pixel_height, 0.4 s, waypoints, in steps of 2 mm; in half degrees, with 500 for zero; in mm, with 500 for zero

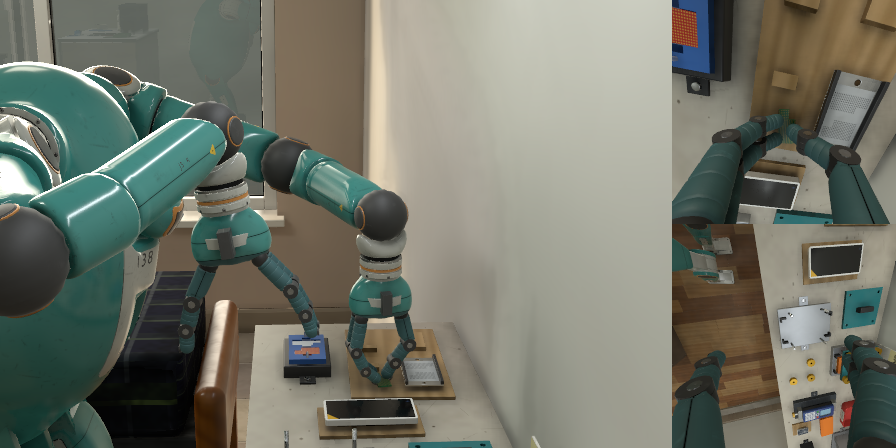R -100 405 965, 16 99 -4, 99 -16 1, 126, tips 0 -75 146, 12 74 147, -12 74 147. L 67 560 1192, 1 100 1, 98 -1 19, 3, tips 0 11 146, 12 -9 147, -12 -9 147. Camera 1391, 0 27 96, 100 -1 0

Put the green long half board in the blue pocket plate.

R247330493i500500500m500500500 L362353423503543500497t500491496i500507497m500507497
